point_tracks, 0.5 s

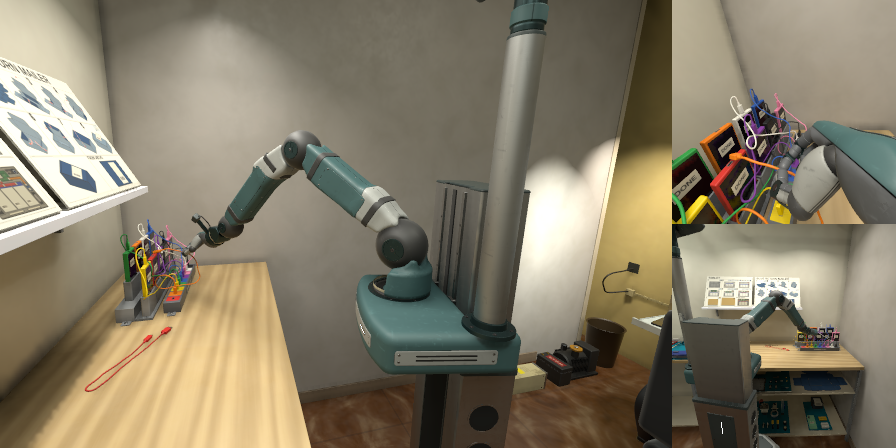R -517 103 1107, -77 63 -5, -22 -20 95, 0, tips 18 39 107, 19 51 108, 7 45 63. Base. Camera 501, 3 -98 -20
0: (209.6, 231.0, 1.112)
1: (180.9, 254.5, 1.097)
2: (182.2, 252.8, 1.116)
3: (0.018, 0.039, 0.107)
4: (0.019, 0.051, 0.108)
5: (0.007, 0.045, 0.063)
base: (0.000, 0.000, 0.000)

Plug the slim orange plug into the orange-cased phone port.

0: (238.1, 228.7, 1.122)
1: (207.3, 248.1, 1.110)
2: (209.5, 247.7, 1.130)
3: (0.019, 0.048, 0.102)
4: (0.021, 0.042, 0.102)
